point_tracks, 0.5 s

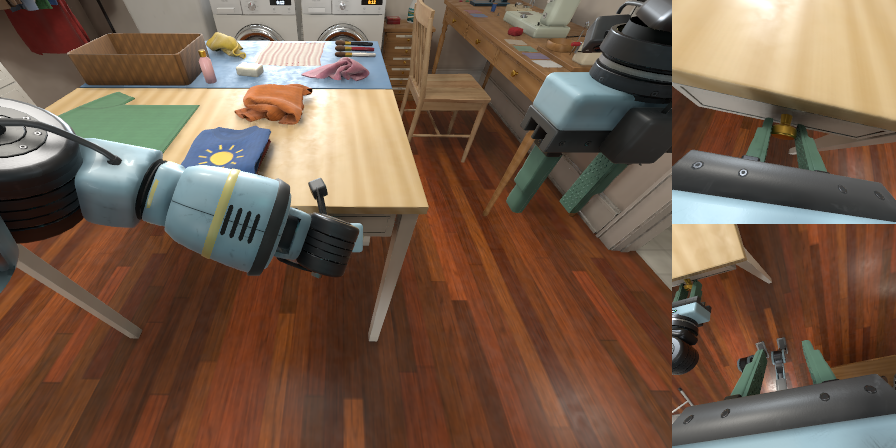R 230 -27 295, 1 67 74, 100 1 -2, 50. L -10 18 572, 0 -4 100, 100 1 0, 32. Base. Camera 1172, 0 -67 -74
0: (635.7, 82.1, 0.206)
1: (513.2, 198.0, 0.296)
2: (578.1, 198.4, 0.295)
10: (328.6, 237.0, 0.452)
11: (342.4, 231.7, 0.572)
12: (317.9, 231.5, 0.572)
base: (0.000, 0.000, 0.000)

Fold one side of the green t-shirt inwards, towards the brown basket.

0: (634.9, 82.1, 0.207)
1: (512.9, 197.8, 0.296)
2: (577.7, 198.2, 0.295)
10: (328.4, 238.6, 0.447)
11: (349.0, 233.0, 0.567)
12: (311.1, 232.6, 0.567)
